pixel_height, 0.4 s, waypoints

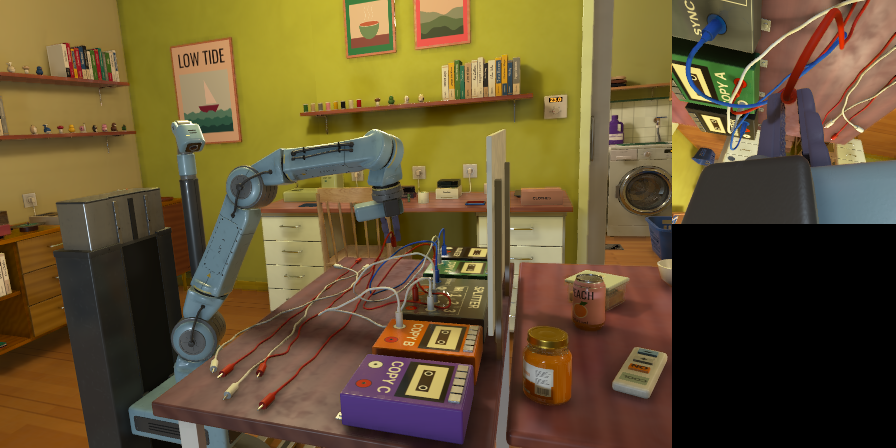R 117 242 1090, 13 99 10, -99 13 -1, 11. Base. Camera 392, -1 19 98, 100 7 0

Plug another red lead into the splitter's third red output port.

R403242163450481502489
